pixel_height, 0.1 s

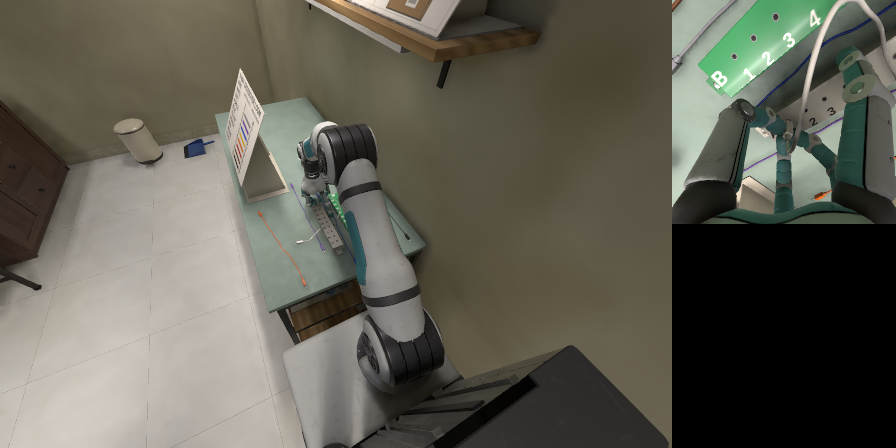R -80 744 713, 4 100 -1, -91 3 -41, 3, tips 0 -10 132, 89 -29 145, 7 10 132, -3 5 129, -89 -29 145. Base. Head -25 51. Camera 780, 0 78 63, 100 0 0

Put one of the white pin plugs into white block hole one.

R316202033500500500501t500499500i500500500m501500500r500501500l499500499 B500500500
